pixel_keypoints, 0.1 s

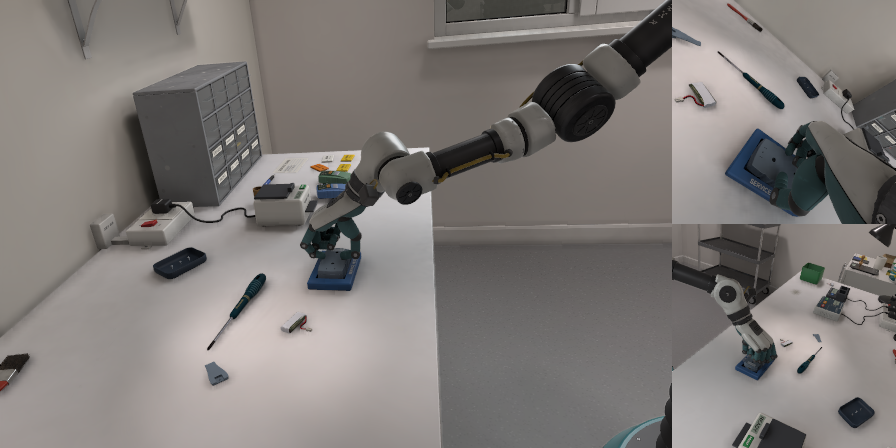R -5 69 958, 8 90 43, -98 -1 19, 15, tips 17 26 105, 17 67 106, 6 44 75, -10 40 66, -21 39 59. Camera 1249, -9 -90 -43

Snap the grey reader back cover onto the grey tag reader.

R492469503509556502488555503t501499503i499504503m500500500r500500500l500500499
